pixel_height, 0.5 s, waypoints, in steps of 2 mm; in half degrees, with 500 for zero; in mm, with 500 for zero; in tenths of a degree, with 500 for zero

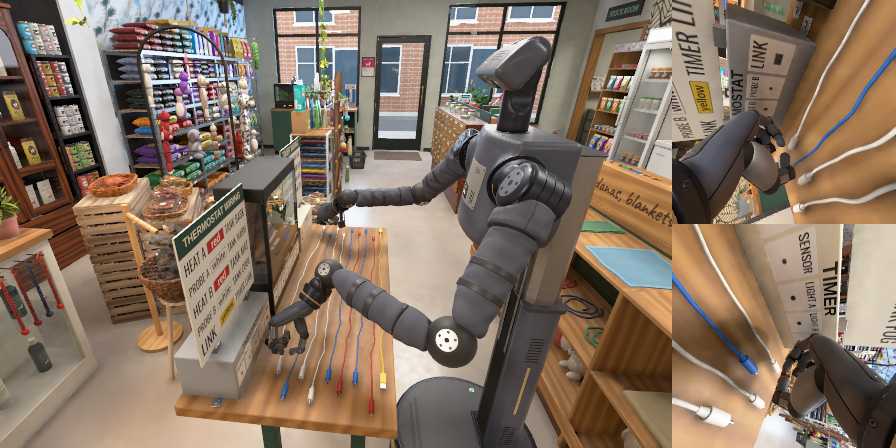R -37 615 1355, 12 78 61, -99 3 14, 3, tips 18 33 105, 19 59 106, 6 43 73, -10 40 65, -22 39 59. L -120 616 595, 0 79 -62, 100 -4 -5, 3, tips 18 -33 105, 19 -59 106, 6 -43 73, -10 -41 65, -22 -39 59. Base. Camera 1526, 0 41 91, 100 0 0

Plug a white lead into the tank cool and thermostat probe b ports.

R325223454500501503504t500498501i499505502m500500501r500500501l500500501 L281359453500498503504t500502501i499496501m500500501r500500501l500500501 B500500500
